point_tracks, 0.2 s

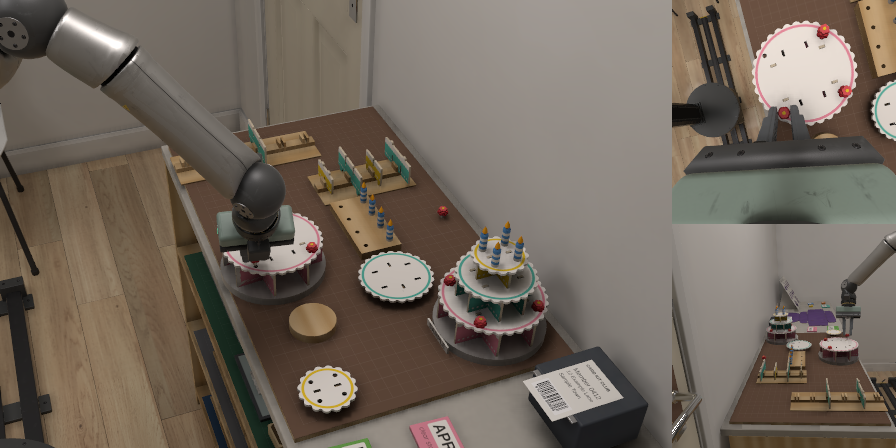R -130 46 1394, -10 41 91, 98 -11 16, 18. Base. Camera 1004, 1 -79 -62
0: (254.9, 221.0, 1.285)
1: (241.7, 253.5, 1.391)
2: (265.3, 250.8, 1.397)
base: (0.000, 0.000, 0.000)

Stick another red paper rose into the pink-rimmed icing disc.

0: (255.8, 222.0, 1.288)
1: (242.9, 254.9, 1.393)
2: (265.6, 252.3, 1.399)
